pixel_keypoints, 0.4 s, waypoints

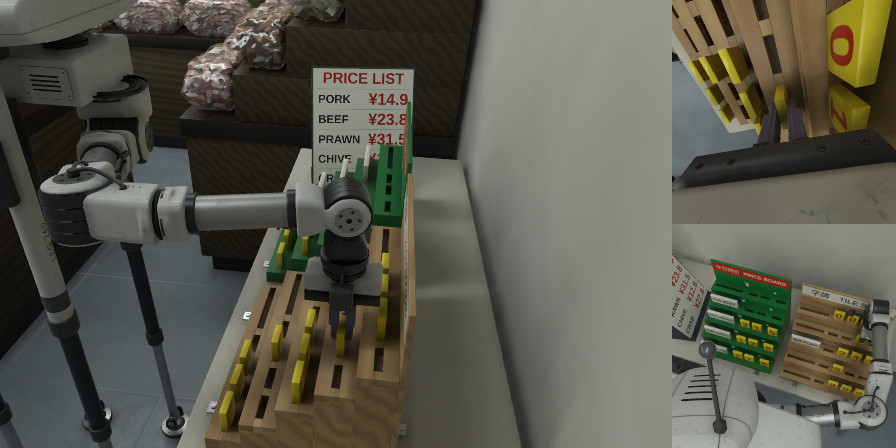R 9 166 810, -2 85 53, 99 8 -9, 11. Base. Camera 783, 3 -84 -54

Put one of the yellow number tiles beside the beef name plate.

R510491439500593443514594444
